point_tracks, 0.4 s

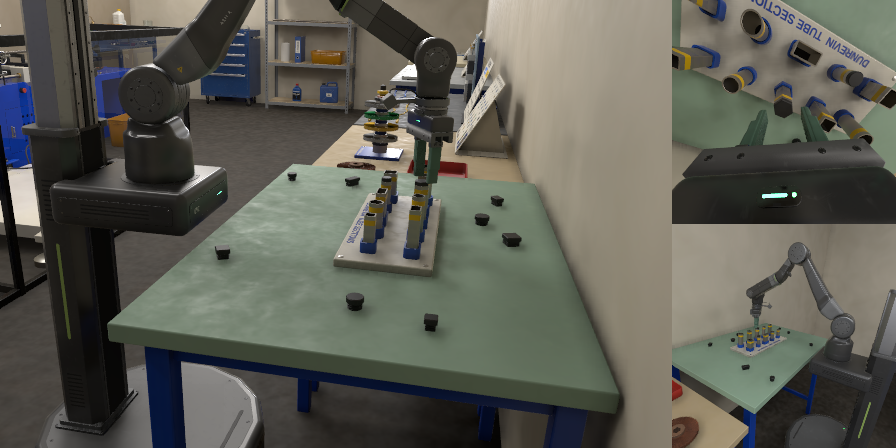R 179 -101 1213, -3 94 33, -32 -33 89, 48. Base. Camera 431, 3 -94 -33
0: (429.5, 112.6, 1.173)
1: (432.2, 177.0, 1.183)
2: (417.0, 168.5, 1.243)
base: (0.000, 0.000, 0.000)

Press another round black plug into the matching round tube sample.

0: (463.5, 110.1, 1.208)
1: (465.8, 172.7, 1.218)
2: (449.5, 164.6, 1.278)
